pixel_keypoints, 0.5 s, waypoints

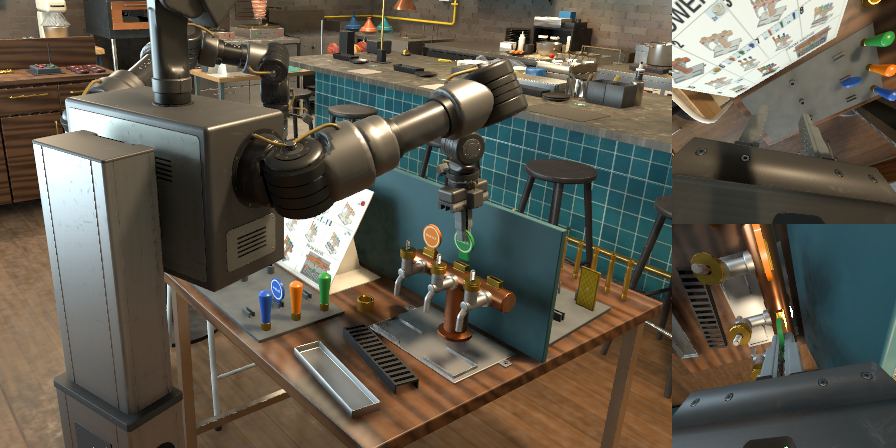R 288 24 1495, 8 92 38, 80 -29 52, 5. L -162 -155 1792, -2 93 36, -10 36 -93, 44. Base. Camera 817, 2 -93 -36

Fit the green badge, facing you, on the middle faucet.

R625440501623518502629514500 L439348500 B500500500
